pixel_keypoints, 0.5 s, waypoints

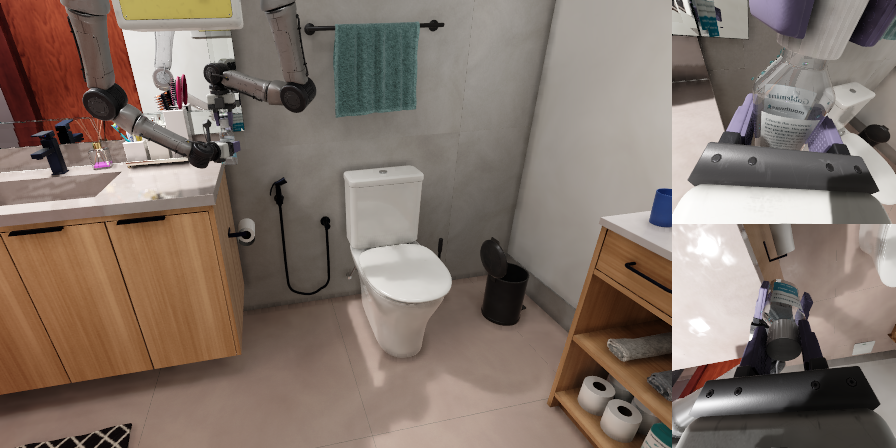R -427 -390 1426, 3 91 42, 99 -7 8, 35. L -420 -310 1474, 35 -37 86, 94 12 -33, 60. Base. Camera 1385, -3 -90 -44

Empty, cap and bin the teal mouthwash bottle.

R383298500386347502392346500 L376391500401383502386381499 B501374500
